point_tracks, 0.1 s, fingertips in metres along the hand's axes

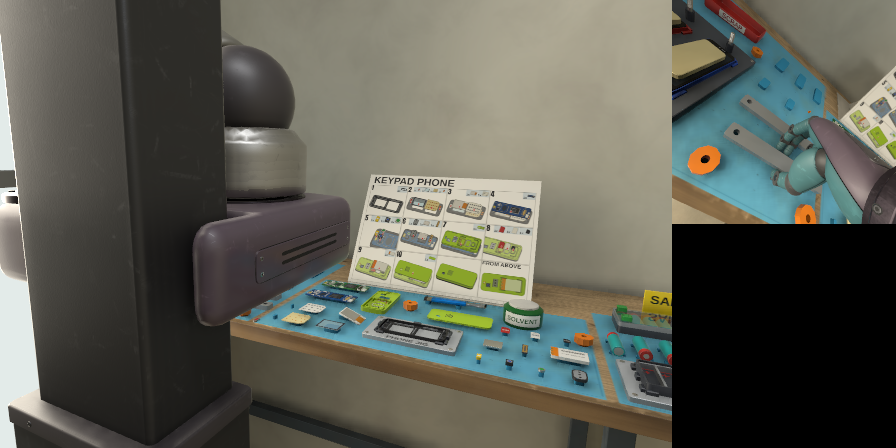R -223 155 932, -2 99 17, 41 -15 90, 28, tips 15 24 125, 24 68 125, 6 67 125, -10 40 66, -21 40 59. Base. Camera 1130, 2 -99 -17
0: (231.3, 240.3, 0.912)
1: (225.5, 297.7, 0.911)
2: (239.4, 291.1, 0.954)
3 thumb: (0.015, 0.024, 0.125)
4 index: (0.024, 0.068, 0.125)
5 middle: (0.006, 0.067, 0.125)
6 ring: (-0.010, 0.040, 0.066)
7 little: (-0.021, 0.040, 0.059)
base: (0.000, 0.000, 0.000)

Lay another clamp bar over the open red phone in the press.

0: (231.3, 240.9, 0.912)
1: (228.5, 296.9, 0.920)
2: (236.8, 292.9, 0.946)
3 thumb: (0.015, 0.031, 0.125)
4 index: (0.024, 0.063, 0.125)
5 middle: (0.006, 0.062, 0.125)
6 ring: (-0.010, 0.040, 0.065)
